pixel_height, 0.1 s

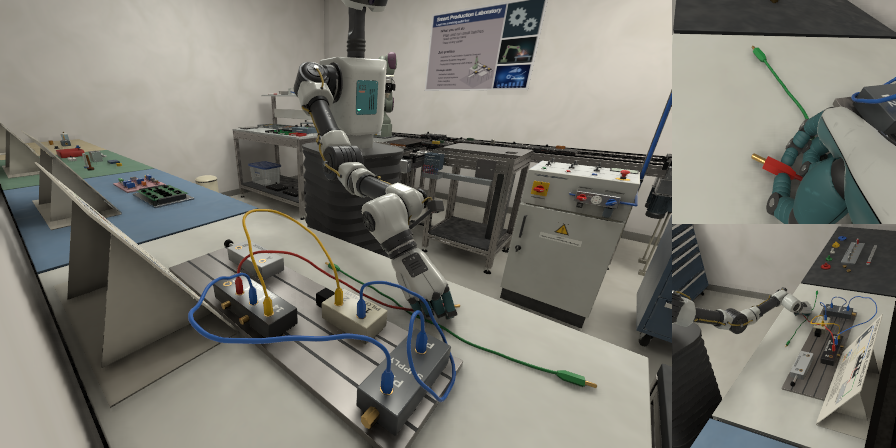R 210 388 496, 42 91 6, 19 -2 -98, 1, tips 18 34 105, 19 58 107, 7 44 66, -10 40 59, -21 39 53. Base. Camera 385, 0 38 92, 100 0 0

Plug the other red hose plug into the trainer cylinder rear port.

R436298022500500500499t503523486i505478484m500501498r500501499l500501500 B500500500
